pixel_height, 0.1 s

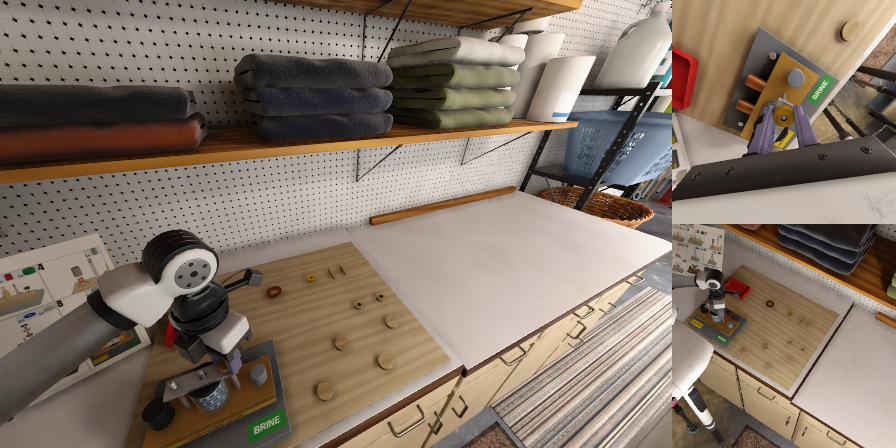R -190 404 214, 0 100 0, 92 0 -40, 27. Base. Camera 557, 0 51 86, 100 0 0

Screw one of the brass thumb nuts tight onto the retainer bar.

R226360152500500500515 B500500500
